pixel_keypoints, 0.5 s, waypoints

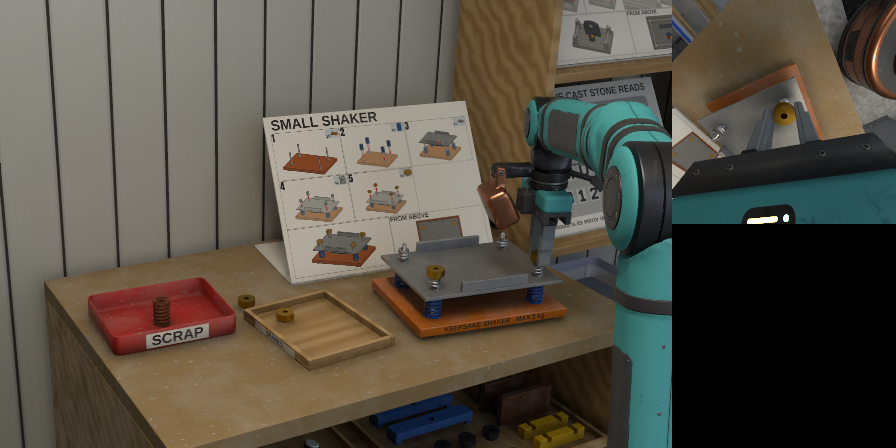R 337 50 1709, -3 93 36, 17 36 -92, 29. Camera 762, 3 -93 -36

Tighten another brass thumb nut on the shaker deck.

R709440500706541490696545510
